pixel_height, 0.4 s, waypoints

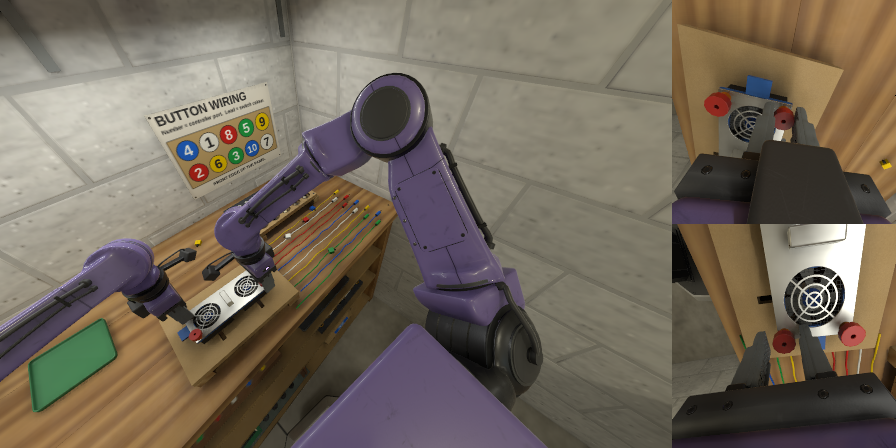R -191 535 300, 0 100 0, -77 0 64, 36. L -369 536 216, 0 100 0, -77 0 64, 24. Base. Camera 630, 0 72 69, 100 0 0

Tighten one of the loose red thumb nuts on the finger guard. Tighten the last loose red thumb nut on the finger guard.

R263280095501496500500 L181312095500496500512 B500500500
